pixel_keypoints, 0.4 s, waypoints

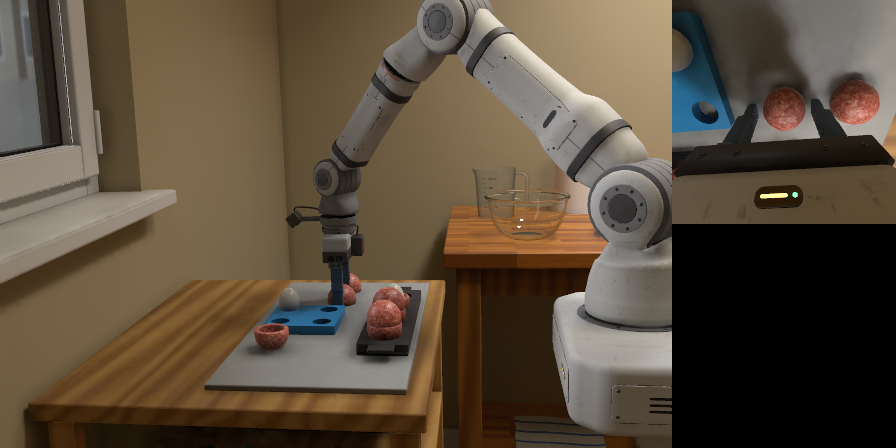R 10 133 1572, 4 98 18, 16 -19 97, 68. Base. Camera 440, -4 -98 -18

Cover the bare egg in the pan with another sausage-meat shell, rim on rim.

R502511500502611505507597495 B500500500
